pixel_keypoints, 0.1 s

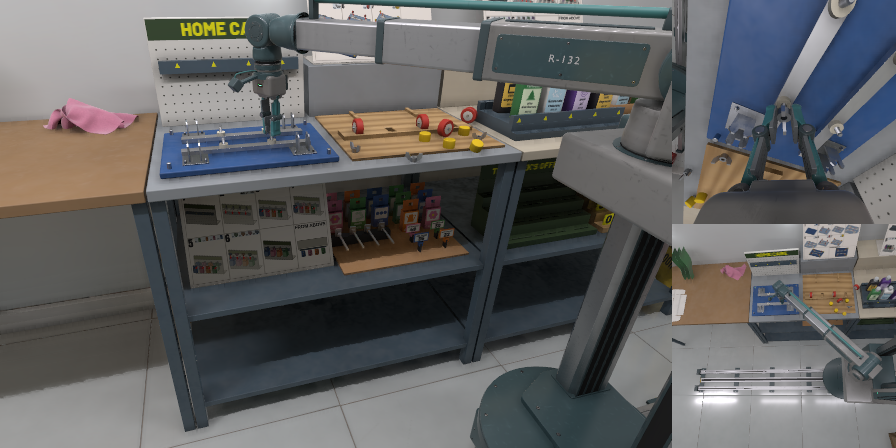R -162 -240 1112, -1 87 49, -72 -35 61, 17. Base. Camera 1202, 1 -87 -49

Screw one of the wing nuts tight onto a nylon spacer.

R432282499438357504433354495 B500500500
